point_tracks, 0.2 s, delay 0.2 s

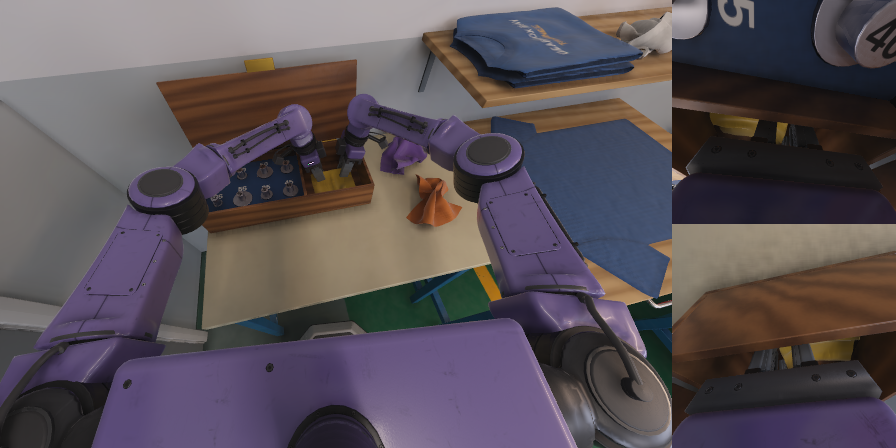R 24 -180 759, -24 52 82, 21 85 -48, 22. L -55 -165 751, 24 43 87, -22 -85 48, 22. Base. Head -6 60. Camera 605, 0 -50 -87
0: (353.2, 139.8, 0.661)
1: (340.7, 164.5, 0.769)
2: (343.5, 173.9, 0.749)
10: (305.7, 147.0, 0.646)
11: (317.3, 168.5, 0.761)
12: (319.6, 177.9, 0.741)
base: (0.000, 0.000, 0.000)
head: (-0.098, 1.050)

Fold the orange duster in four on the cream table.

0: (353.6, 138.0, 0.653)
1: (339.5, 157.5, 0.767)
2: (342.1, 168.2, 0.753)
10: (305.3, 145.0, 0.638)
11: (315.8, 161.5, 0.758)
12: (318.4, 172.0, 0.744)
